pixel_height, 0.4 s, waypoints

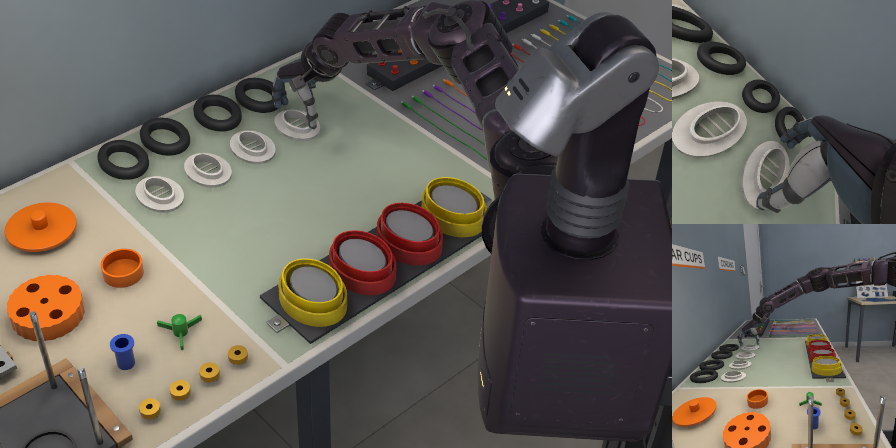R -74 1029 1412, 0 100 0, -65 0 76, 68, tips 13 -1 105, 20 80 105, 5 80 106, -8 34 55, -18 33 50. Base. Camera 1061, -1 67 74, 100 1 0

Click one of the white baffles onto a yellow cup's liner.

R296117017500500500487t500508500i500493500m500492500r500500500l500500500 B500500500
